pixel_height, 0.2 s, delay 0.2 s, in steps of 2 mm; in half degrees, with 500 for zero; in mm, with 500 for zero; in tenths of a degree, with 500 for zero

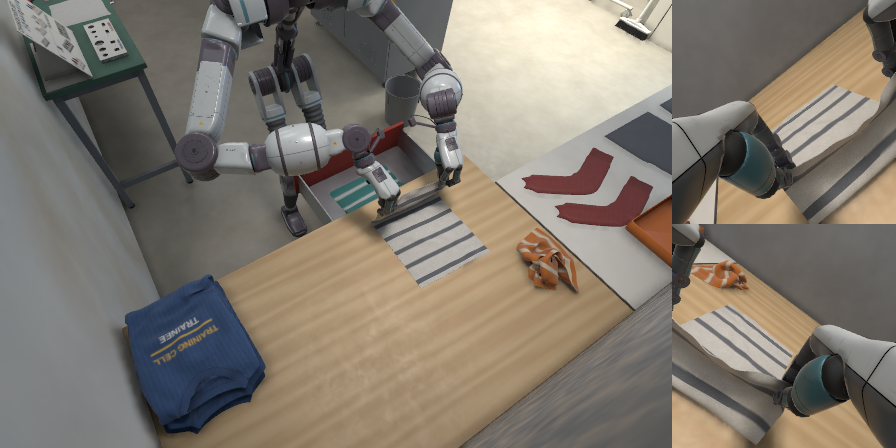R 149 1057 776, 6 99 -8, 59 -10 -80, 0, tips 25 55 153, 24 70 156, 6 55 152. L 352 1057 886, 4 99 -9, -35 10 93, 0, tips 20 -50 153, 31 -61 155, 5 -60 154. Base. Camera 1971, 0 83 56, 100 0 0

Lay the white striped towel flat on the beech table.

R388218447516500512501t499527488i504475490m501497498 L447191447518501507500t505473488i497520491m501509495 B500500500
